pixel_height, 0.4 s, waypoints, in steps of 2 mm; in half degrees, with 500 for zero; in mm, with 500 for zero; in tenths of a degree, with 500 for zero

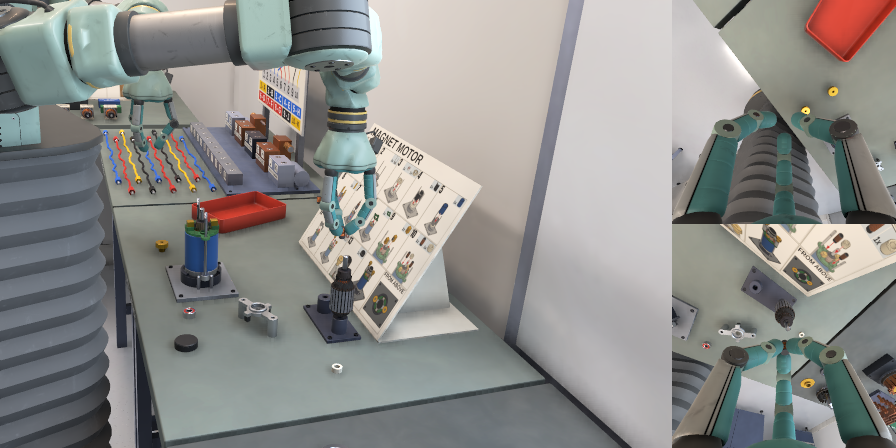R 41 385 1010, 3 99 -10, 45 -10 -89, 6, tips 0 -10 146, 10 6 147, -10 6 147. L -351 377 1372, 0 100 0, 95 0 31, 21, tips 0 18 146, 16 -9 146, -17 -9 146. Base. Camera 1378, 3 36 93, 100 -8 0

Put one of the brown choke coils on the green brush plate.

R282206496493477497494t500503498i496498498m503498498 L148142500500500500499t500500500i500501500m500500500 B500500500
